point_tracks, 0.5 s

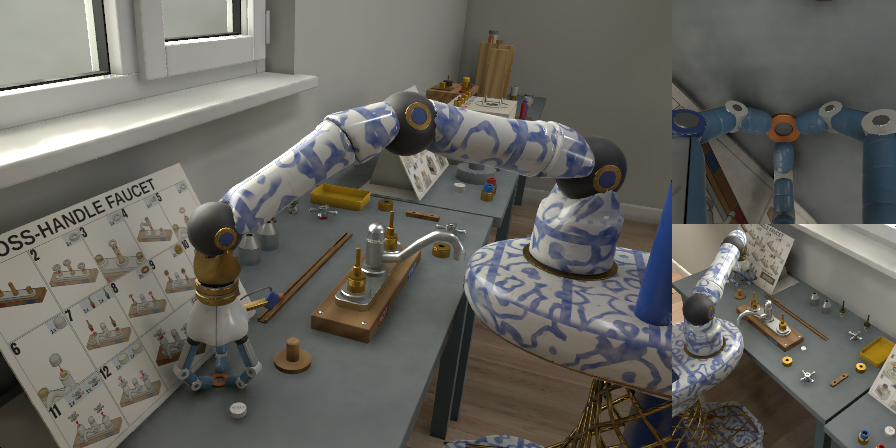R -176 238 855, -6 92 39, 13 39 -91, 23, tips 0 -20 132, 17 10 132, -17 9 132. Base. Camera 556, 5 -92 -38
0: (217.0, 312.3, 0.809)
1: (219.7, 371.5, 0.875)
2: (218.0, 389.9, 0.835)
3: (0.000, -0.020, 0.132)
4: (0.017, 0.010, 0.132)
5: (-0.017, 0.009, 0.132)
base: (0.000, 0.000, 0.000)

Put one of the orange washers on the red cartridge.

0: (237.5, 276.9, 0.816)
1: (238.6, 340.9, 0.875)
2: (237.7, 351.9, 0.849)
3: (0.000, -0.018, 0.131)
4: (0.012, 0.007, 0.129)
5: (-0.011, 0.007, 0.129)
